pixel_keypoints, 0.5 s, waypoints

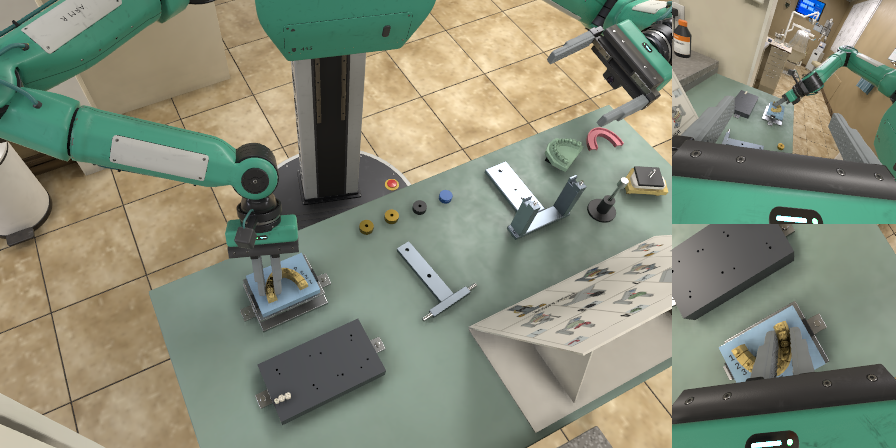R -111 105 920, 6 89 46, -100 9 -5, 15. L 358 -201 797, -87 44 -20, -48 -83 28, 110. Base. Camera 899, 0 -53 -85

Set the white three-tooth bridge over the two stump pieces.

R425496498448589498418593498 L805246499 B500500500
